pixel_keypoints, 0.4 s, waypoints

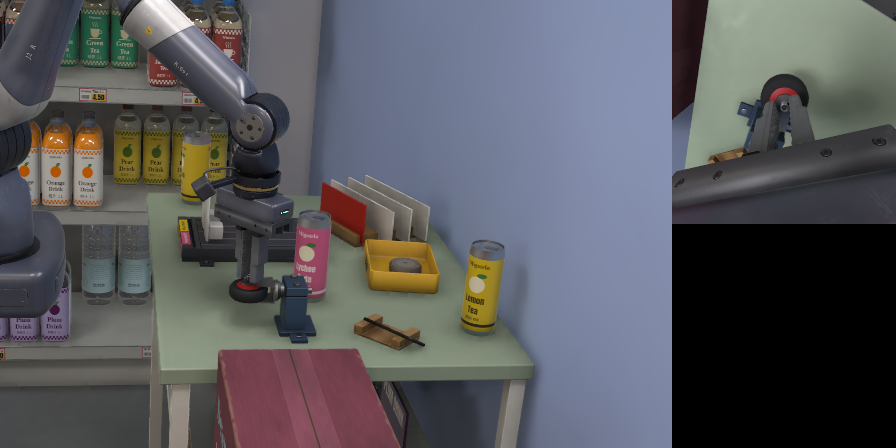R -124 68 1616, -8 94 34, -78 -27 57, 15. Base. Camera 712, 8 -94 -34

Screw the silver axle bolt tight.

R419452500426569509402570491 B500500500
